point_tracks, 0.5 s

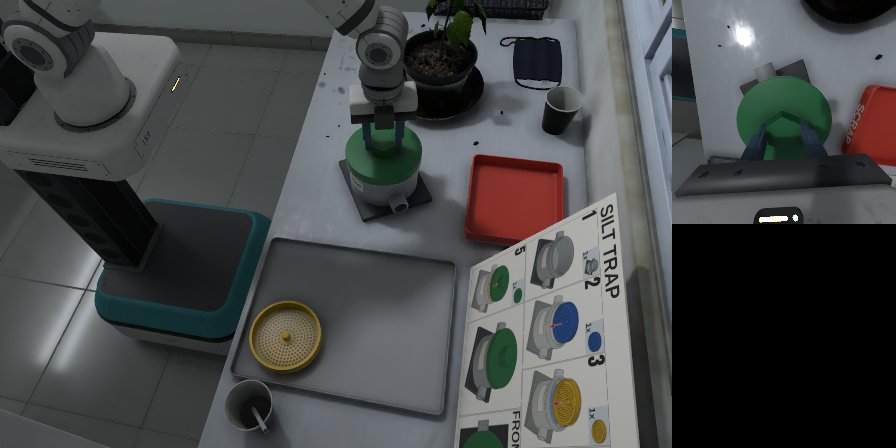R 87 -152 923, 9 54 83, 100 -5 -7, 44. Base. Camera 819, -9 -54 -84
0: (381.8, 91.0, 0.822)
1: (364.9, 141.8, 0.925)
2: (399.8, 139.6, 0.920)
base: (0.000, 0.000, 0.000)

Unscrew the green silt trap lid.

0: (382.2, 91.2, 0.821)
1: (377.3, 151.3, 0.908)
2: (387.9, 130.4, 0.934)
